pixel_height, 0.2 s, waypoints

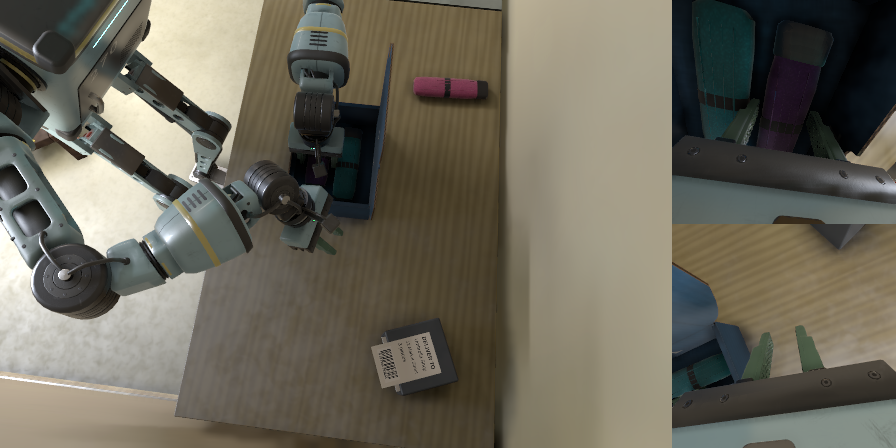R -7 880 257, 47 86 -18, -33 -1 -94, 30. L -41 969 473, 0 100 2, -99 0 13, 61. Base. Camera 986, 0 95 31, 100 0 0

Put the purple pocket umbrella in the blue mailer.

R332239107 L317147070499496499500 B500500500
